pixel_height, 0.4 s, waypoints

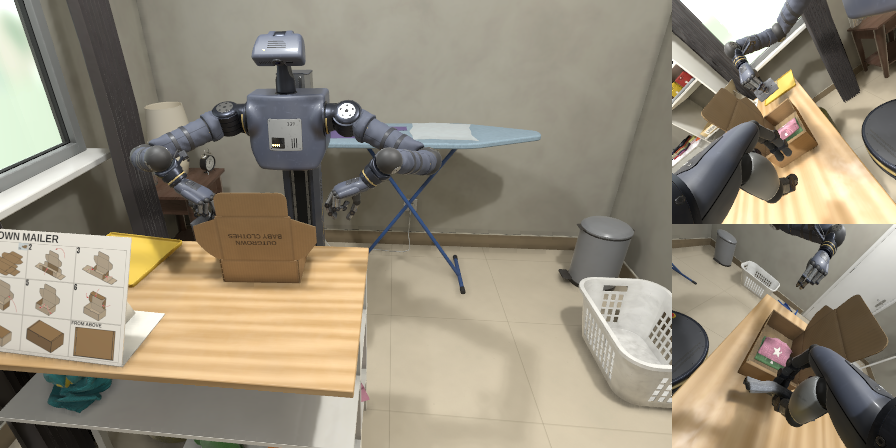R -412 578 1147, -1 100 2, 98 1 -19, 12, tips 15 31 123, 24 57 125, 10 58 125, -11 43 56, -22 42 51. L -1 573 1140, -17 98 1, 98 17 -7, 26, tips 15 -26 124, 23 -67 125, 6 -67 125, -10 -40 66, -21 -39 60. Base. Camera 745, -2 47 88, 100 3 0

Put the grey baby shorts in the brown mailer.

R235223158498487499488t503526490i496483492m495485492r501499500l501500500 L341214172500500500499t500498500i500500500m500501500r500500500l500500499 B500500500
